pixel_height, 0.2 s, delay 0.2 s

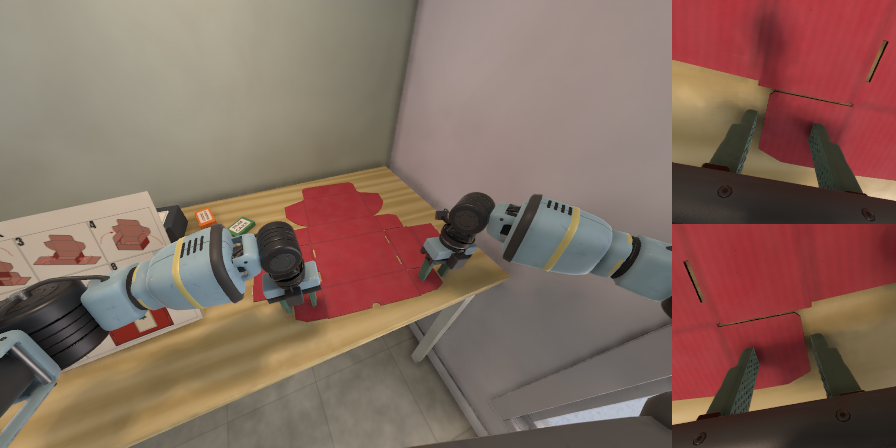R 258 503 349, -10 100 -1, 96 10 25, 51. L -84 504 263, 8 100 2, 96 -8 25, 50. Base. Camera 519, 0 68 73, 100 0 0

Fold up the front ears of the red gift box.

R429273013500500500499 L304302013500500499499 B500500500
